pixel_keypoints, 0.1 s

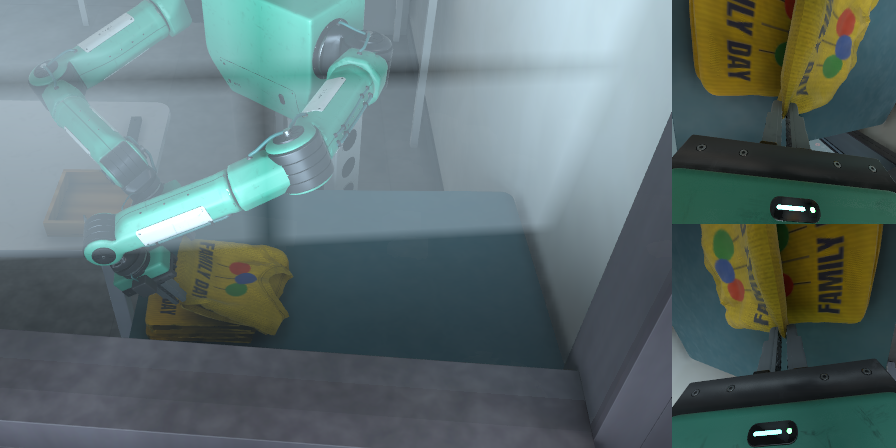R -317 24 1548, 48 68 55, -88 38 30, 8. L -310 140 1426, 46 55 70, 88 -37 -29, 6. Base. Camera 1230, 3 -72 -69

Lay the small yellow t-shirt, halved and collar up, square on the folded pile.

R309462504352515502340524504 L295564505341606504332612504 B500500500
